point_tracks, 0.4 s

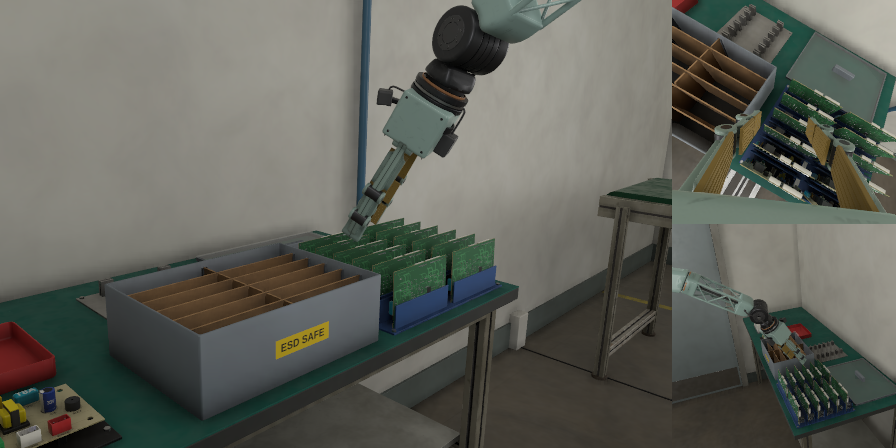R 52 -11 1043, -44 77 46, 38 -30 87, 86. Base. Camera 1160, 2 -97 -24
0: (398.2, 160.3, 0.988)
1: (354.1, 225.7, 0.997)
2: (374.7, 208.1, 1.090)
base: (0.000, 0.000, 0.000)

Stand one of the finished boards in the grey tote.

0: (376.0, 157.7, 1.071)
1: (327.2, 209.8, 1.098)
2: (360.2, 198.9, 1.179)
